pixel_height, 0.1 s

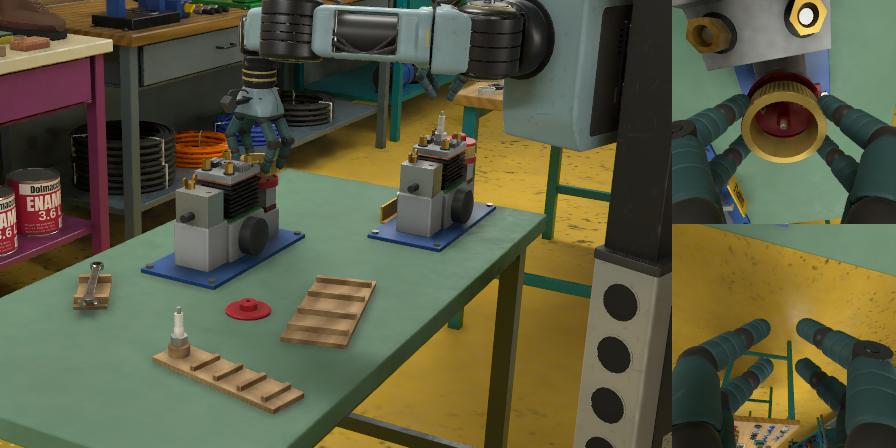R 233 429 2150, 7 96 29, -97 0 23, 19, tips 19 -18 131, 19 17 131, -19 17 131, -19 -17 131. L -120 502 1825, 0 100 0, -79 0 61, 48, tips 19 32 131, 19 -32 131, -19 -33 131, -19 33 131. Base. Camera 648, 1 32 95, 100 -3 0

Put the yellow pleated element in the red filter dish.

R442089220500500500499t500500500i500499500m500500500r500500500 L257161143501499501485t500494499i500509499m500510499r500491499 B500500500
